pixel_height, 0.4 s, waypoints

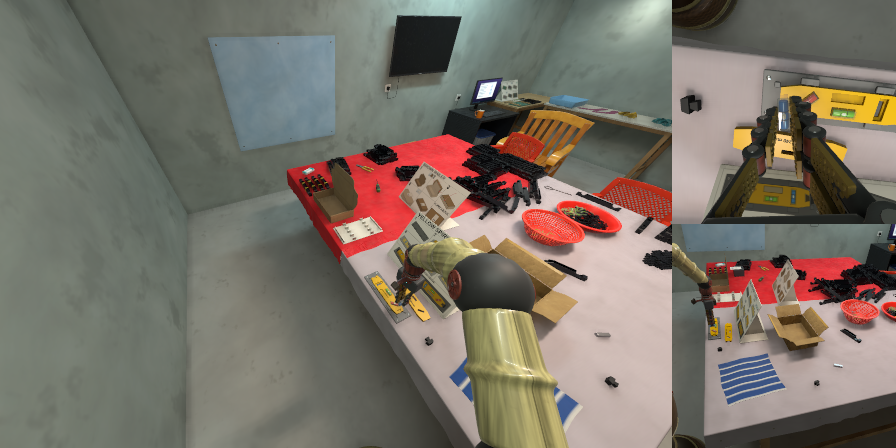R 280 864 493, 0 100 -2, -57 2 82, 13. Base. Camera 974, 0 66 75, 100 0 0

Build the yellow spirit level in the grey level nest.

R384280081502514500495 B500500500
